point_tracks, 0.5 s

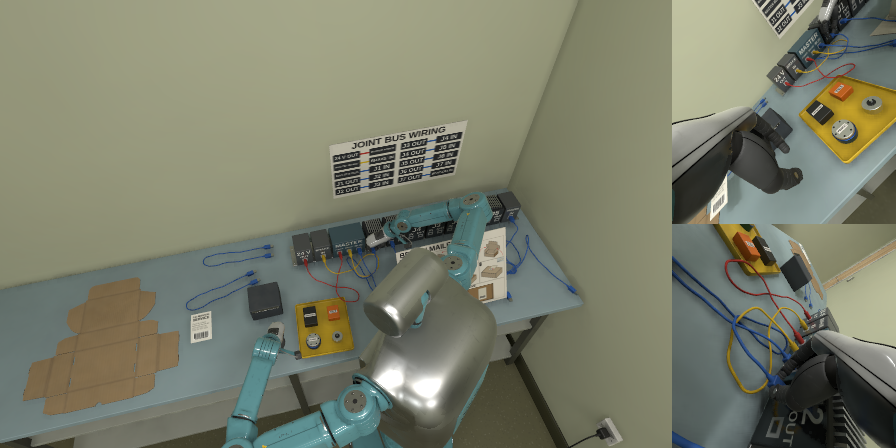R 157 106 1765, -3 44 90, -98 17 -12, 2, tips 15 35 124, 17 59 125, 7 44 64. L -181 397 1393, 5 63 78, 9 77 -63, 15, tips 15 -26 124, 15 -68 125, 6 -43 74. Base. Camera 1492, -5 -63 -78
0: (375.7, 236.6, 1.657)
1: (374.8, 247.7, 1.767)
2: (369.8, 248.6, 1.764)
3: (0.015, 0.035, 0.124)
4: (0.017, 0.059, 0.125)
5: (0.007, 0.044, 0.064)
10: (274.8, 326.7, 1.299)
11: (280.7, 347.5, 1.382)
12: (280.6, 337.5, 1.404)
13: (0.015, -0.026, 0.124)
14: (0.015, -0.068, 0.125)
15: (0.006, -0.043, 0.074)
base: (0.000, 0.000, 0.000)

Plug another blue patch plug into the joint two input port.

0: (375.5, 233.6, 1.667)
1: (374.2, 244.6, 1.777)
2: (369.6, 245.4, 1.774)
3: (0.022, 0.075, 0.101)
4: (0.024, 0.020, 0.102)
5: (0.007, 0.045, 0.062)
10: (274.8, 326.5, 1.300)
11: (280.7, 347.3, 1.382)
12: (280.6, 337.4, 1.404)
13: (0.016, -0.025, 0.124)
14: (0.016, -0.067, 0.125)
